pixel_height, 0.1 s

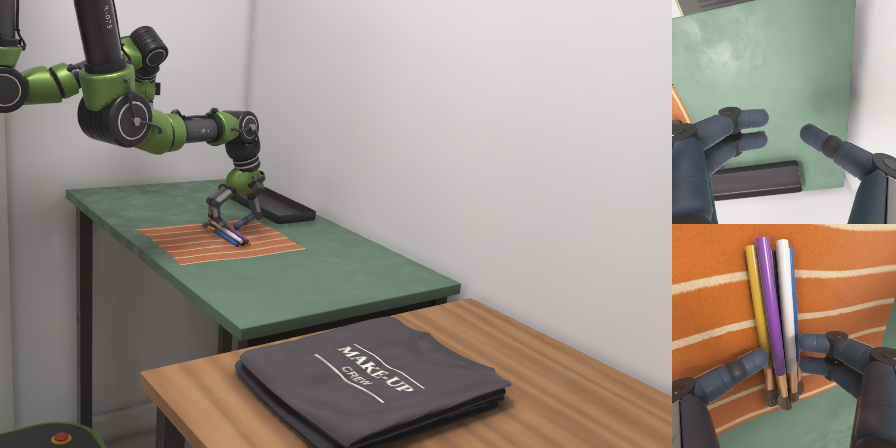R -201 514 1621, -28 94 -20, -77 -34 -54, 27, tips 0 -22 129, 12 21 130, -12 21 130. L -461 362 1862, 0 100 0, -37 0 93, 27, tips 0 23 130, 12 -22 131, -12 -22 131. Base. Camera 534, 3 28 96, 100 -10 0

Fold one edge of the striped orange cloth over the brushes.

R227225025500500500501t500499500i500500500m500500500 L141133172500500500501t500500500i500500500m500500500 B500500500
